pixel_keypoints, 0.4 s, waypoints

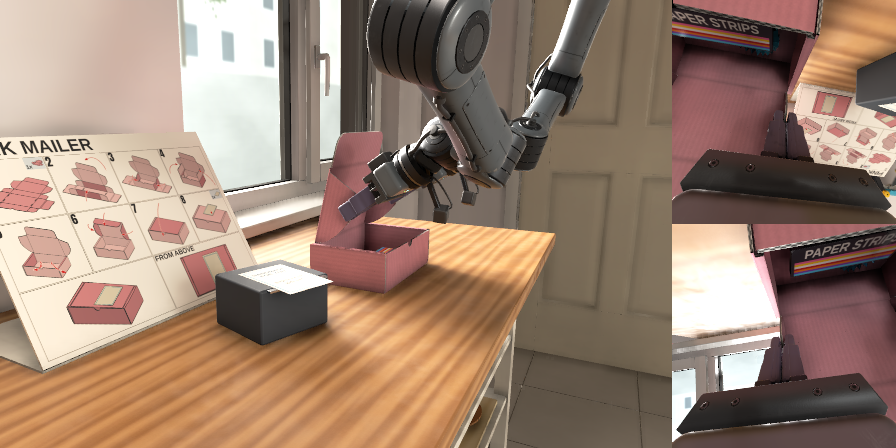R 119 -60 1090, -74 49 45, -42 18 -89, 6. L 24 -23 907, -71 48 51, -49 17 -85, 6. Base. Camera 1034, 0 -98 -20

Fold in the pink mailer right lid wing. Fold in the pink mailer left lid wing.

R614441479562468488558470494 L585458518519494507524491503 B500500500
